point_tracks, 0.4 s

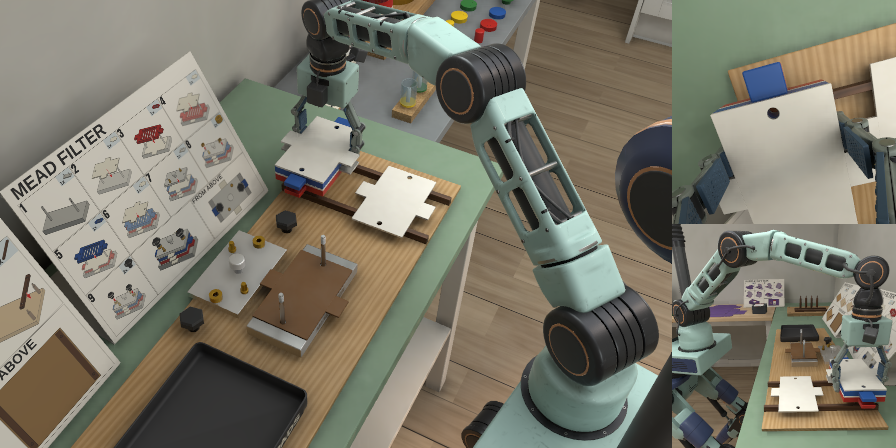R -15 -151 1453, -1 69 73, 89 34 -31, 99. Base. Camera 1824, 1 -69 -73
0: (326.9, 93.1, 1.366)
1: (299.7, 134.5, 1.472)
2: (354.9, 153.7, 1.435)
base: (0.000, 0.000, 0.000)

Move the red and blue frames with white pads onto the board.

0: (327.3, 106.5, 1.386)
1: (302.3, 147.1, 1.491)
2: (352.2, 164.9, 1.457)
